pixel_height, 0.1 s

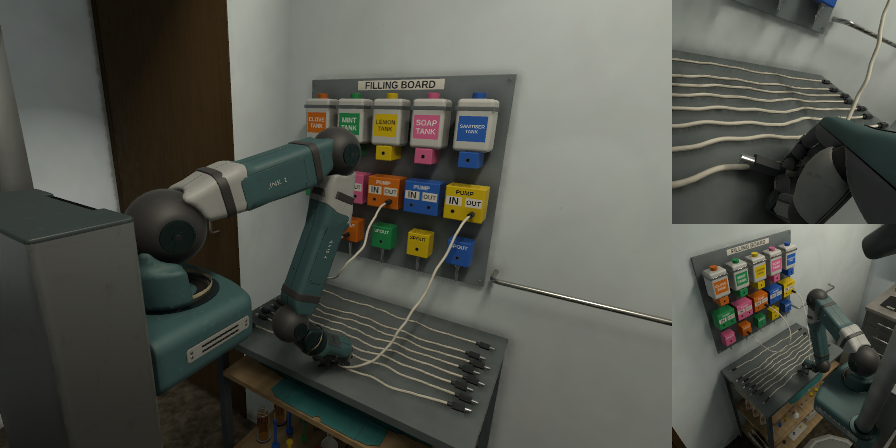R 7 594 781, -9 93 36, 97 0 24, 0, tips 18 37 104, 19 53 105, 6 44 71. Base. Camera 591, 1 28 96, 100 -3 0

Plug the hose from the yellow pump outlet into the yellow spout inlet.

R331364000500500500500t501511494i502491494m500500497
